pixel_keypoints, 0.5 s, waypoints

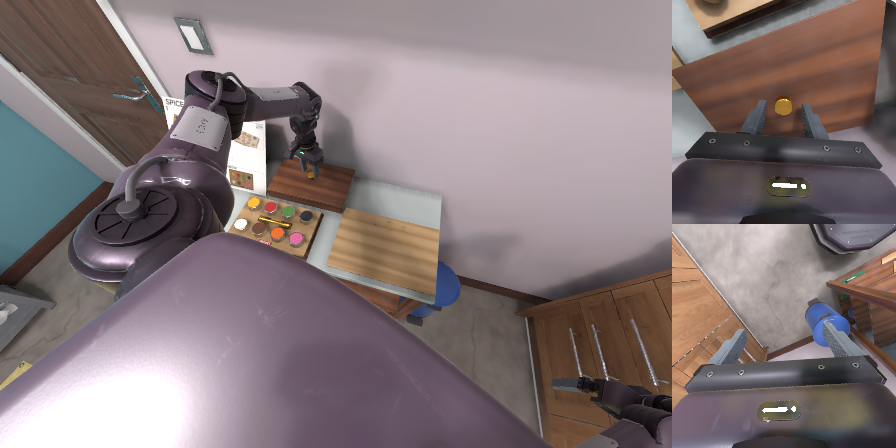R 549 395 487, 0 52 85, -77 -55 34, 110. L -100 -203 864, 0 52 85, -78 -53 33, 50. Base. Head 40 58. Camera 726, 0 -52 -85

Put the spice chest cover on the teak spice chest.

R816787500 L472391531 B500500500
